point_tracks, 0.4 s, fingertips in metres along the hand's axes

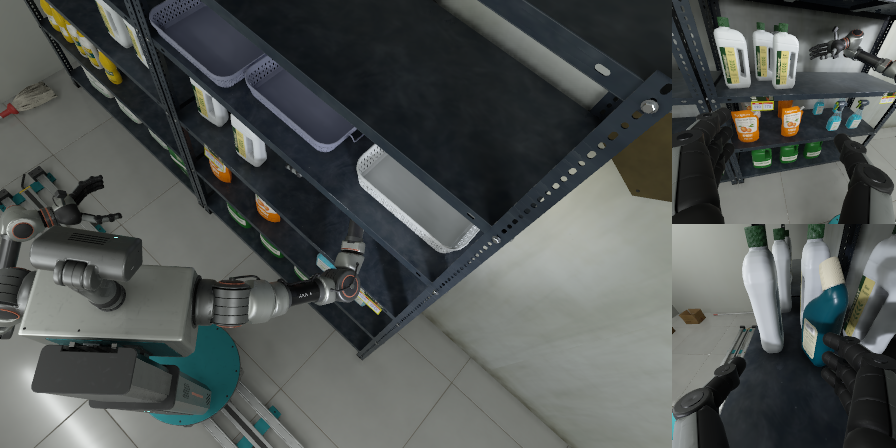R -122 -229 1531, -78 -39 49, 59 -70 39, 88, tips 0 -54 145, 23 52 147, 0 52 147, -23 52 147. L -710 -77 1393, 77 -35 54, 56 78 -28, 118, tips 0 68 145, 23 -67 146, 0 -67 146, -23 -67 146. Base. Camera 1465, 11 -41 -91
0: (326.5, 167.2, 1.473)
1: (289.3, 166.0, 1.510)
2: (309.1, 145.7, 1.552)
3 thumb: (0.000, -0.054, 0.145)
4 index: (0.023, 0.052, 0.147)
5 middle: (0.000, 0.052, 0.147)
6 ring: (-0.023, 0.052, 0.147)
10: (63.6, 211.3, 1.328)
11: (115.1, 215.6, 1.374)
12: (96.8, 181.5, 1.413)
13 thumb: (0.000, 0.068, 0.145)
14 index: (0.023, -0.067, 0.146)
15 middle: (0.000, -0.067, 0.146)
16 ring: (-0.023, -0.067, 0.146)
base: (0.000, 0.000, 0.000)

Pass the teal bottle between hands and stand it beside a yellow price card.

0: (338.8, 149.7, 1.501)
1: (301.8, 149.5, 1.539)
2: (320.6, 129.5, 1.581)
3 thumb: (0.000, -0.053, 0.144)
10: (63.6, 211.3, 1.329)
11: (115.1, 215.6, 1.374)
12: (96.8, 181.5, 1.413)
13 thumb: (0.000, 0.069, 0.145)
